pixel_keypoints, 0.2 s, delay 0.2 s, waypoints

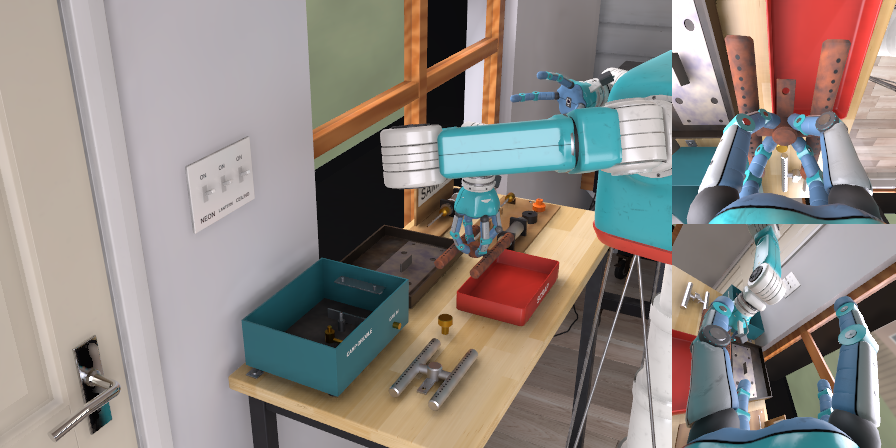R 403 -226 1567, -88 29 -38, -47 -44 76, 126, tips 0 -73 123, 72 0 123, 0 72 123, -72 0 123. L 269 44 1528, 3 91 42, 97 -13 20, 18, tips 0 15 121, 15 0 121, 0 -17 121, -18 0 122. Base. Camera 824, -4 -90 -42

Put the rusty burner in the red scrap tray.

R747308500726348500677312500 L672464531675545529663548531t500467472i458500457m500542457r544500454 B501500500
